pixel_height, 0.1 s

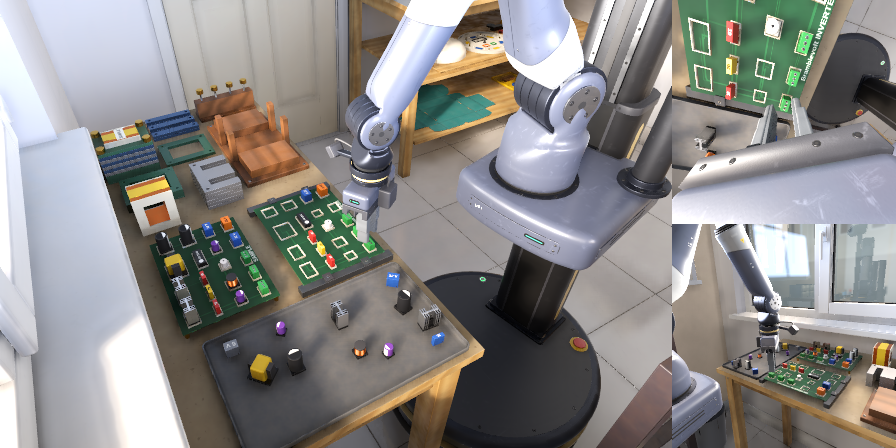R 46 595 659, -1 100 0, 48 0 87, 24. Base. Camera 655, -1 66 75, 100 2 0

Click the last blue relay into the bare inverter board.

R383250055500480500500 B500500500
